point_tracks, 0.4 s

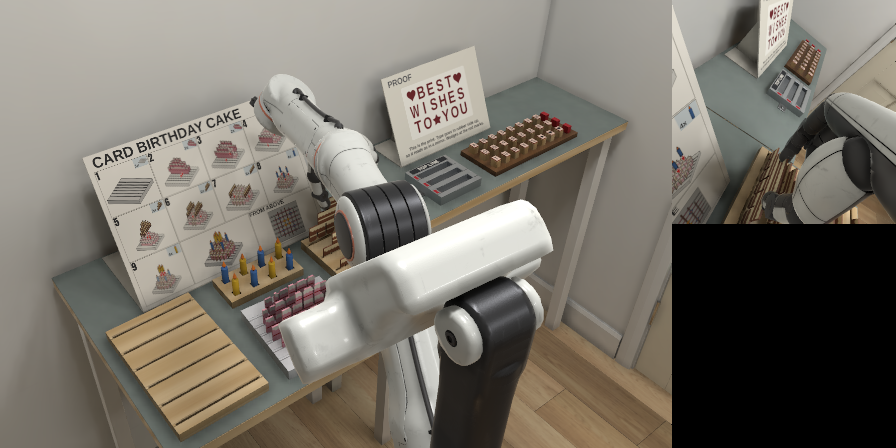R 5 -59 1453, -1 78 63, 79 -38 48, 26, tips 21 34 176, 21 99 178, 9 61 96, -14 57 87, -30 57 78. Base. Camera 973, 0 -78 -62
0: (338.4, 142.5, 1.377)
1: (328.5, 197.6, 1.442)
2: (346.7, 189.4, 1.464)
3: (0.021, 0.034, 0.176)
4: (0.021, 0.099, 0.178)
5: (0.009, 0.061, 0.096)
6: (-0.014, 0.057, 0.087)
7: (-0.030, 0.057, 0.078)
base: (0.000, 0.000, 0.000)

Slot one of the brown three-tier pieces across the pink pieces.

0: (335.7, 121.1, 1.314)
1: (329.6, 179.0, 1.381)
2: (340.4, 172.3, 1.399)
3: (0.022, 0.043, 0.175)
4: (0.022, 0.092, 0.176)
5: (0.009, 0.061, 0.091)
6: (-0.014, 0.058, 0.082)
7: (-0.030, 0.058, 0.074)
